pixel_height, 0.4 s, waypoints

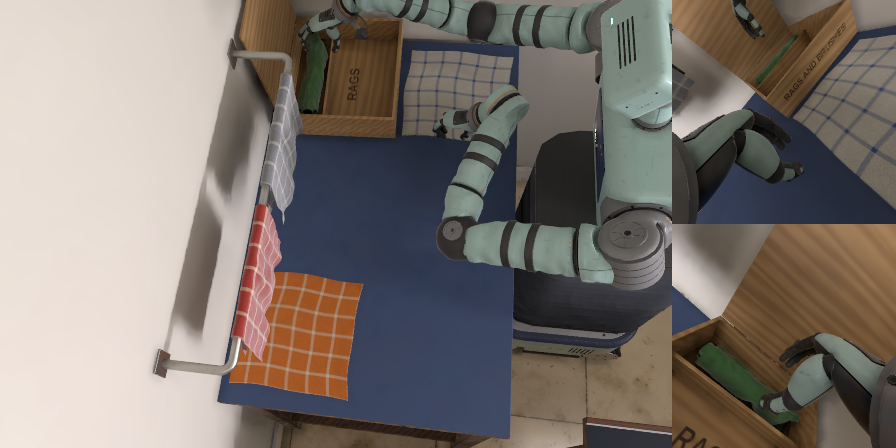R -146 1203 955, -11 99 -7, -99 -10 12, 52, tips 13 7 104, 18 71 105, 4 72 105. L 159 1281 747, 2 100 4, 96 0 -28, 30, tips 13 -18 104, 18 -61 105, 4 -60 105. Base. Camera 1364, -8 92 38, 100 9 0

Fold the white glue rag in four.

R322048165500500500499t501500501i500500500m500500500 L454122034500494500499t500500500i500500500m500500500 B500500500
